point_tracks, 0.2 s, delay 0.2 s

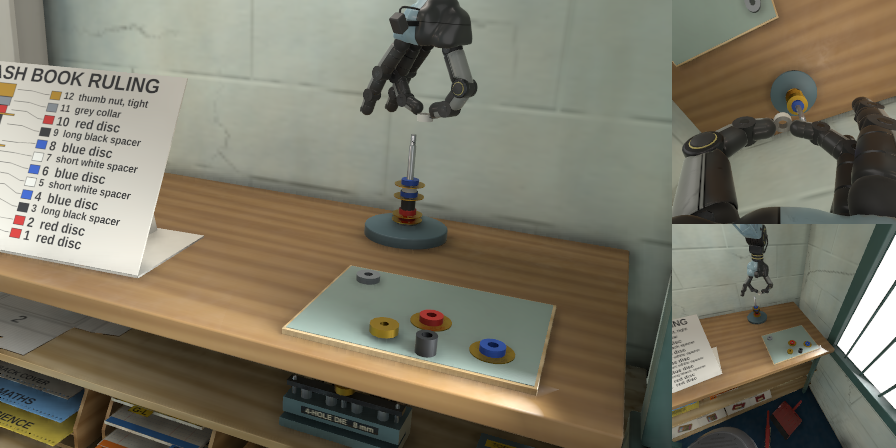R 141 -175 1055, -7 93 35, -68 -30 66, 16, tips 0 -22 158, 30 97 176, 0 17 160, -30 97 176. Base. Camera 385, 5 -95 -32
0: (433.5, 33.8, 1.013)
1: (433.1, 114.6, 1.043)
2: (415.3, 110.2, 1.067)
3: (0.000, -0.022, 0.158)
4: (0.030, 0.097, 0.176)
5: (0.000, 0.017, 0.160)
6: (-0.030, 0.097, 0.176)
base: (0.000, 0.000, 0.000)

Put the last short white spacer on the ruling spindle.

0: (426.3, 31.5, 1.060)
1: (422.7, 108.0, 1.095)
2: (412.7, 105.6, 1.109)
3: (0.000, -0.017, 0.156)
5: (0.000, 0.010, 0.157)
